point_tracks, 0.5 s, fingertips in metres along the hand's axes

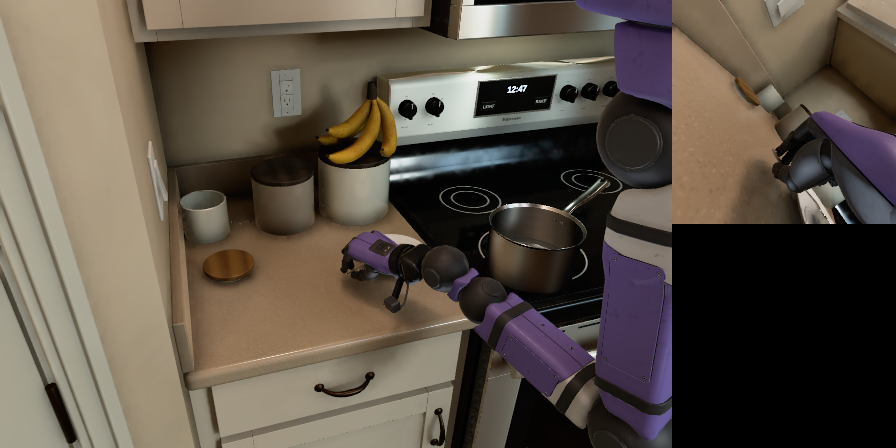R 33 94 1010, -27 45 85, -70 -70 15, 5, tips 15 40 122, 23 62 123, 7 58 123, -8 29 65, -18 31 56. Base. Camera 606, 0 -87 -50
0: (371.6, 245.0, 0.908)
1: (356.0, 274.6, 1.009)
2: (347.4, 265.8, 1.012)
3 thumb: (0.015, 0.040, 0.122)
4 index: (0.023, 0.062, 0.123)
5 middle: (0.007, 0.058, 0.123)
6 ring: (-0.008, 0.029, 0.065)
7 little: (-0.018, 0.031, 0.056)
base: (0.000, 0.000, 0.000)

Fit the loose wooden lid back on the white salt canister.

0: (372.6, 244.1, 0.904)
1: (361.8, 278.9, 1.002)
2: (343.3, 260.1, 1.010)
3 thumb: (0.015, 0.024, 0.122)
4 index: (0.023, 0.073, 0.123)
5 middle: (0.007, 0.070, 0.123)
6 ring: (-0.008, 0.030, 0.075)
7 little: (-0.017, 0.031, 0.065)
